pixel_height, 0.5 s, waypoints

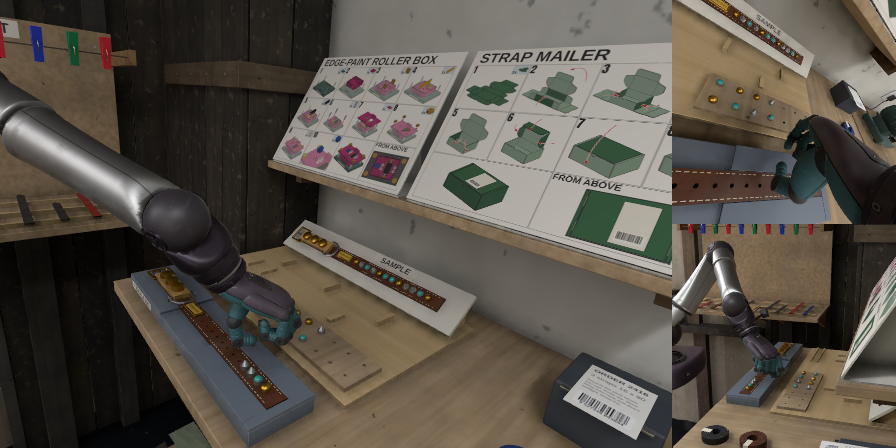R -79 358 500, 0 100 0, 95 0 32, 11, tips 18 29 106, 18 66 108, 7 44 73, -10 41 62, -22 40 56. Base. Camera 402, 2 30 95, 100 -8 0

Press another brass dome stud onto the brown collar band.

R307315038500499500499t500500500i500500500m500500500r500500504l501499503 B500500500
